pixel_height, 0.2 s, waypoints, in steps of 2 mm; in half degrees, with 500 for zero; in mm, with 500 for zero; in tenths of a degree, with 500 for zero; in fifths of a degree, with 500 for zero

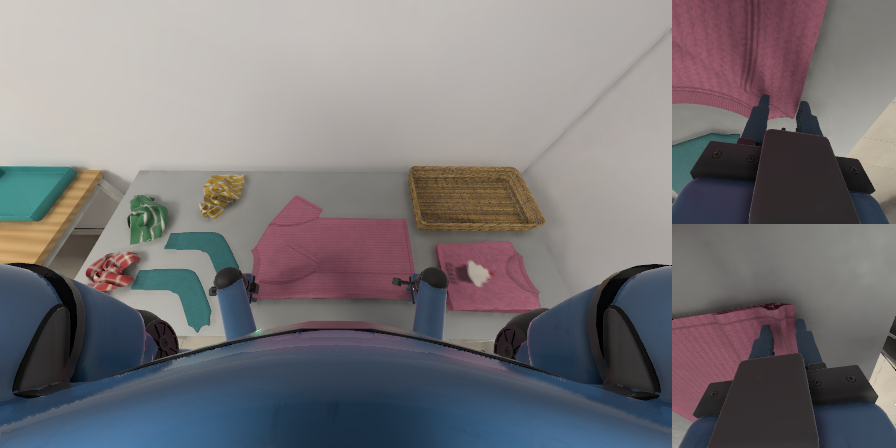R 289 881 195, 0 100 3, 0 3 -100, 32. L -318 880 198, 0 100 4, 0 4 -100, 38. Base. Head 0 60. Camera 1707, 0 87 50, 100 0 0

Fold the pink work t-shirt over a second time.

R411294414496500500512 L252294414496500500506 B500500500
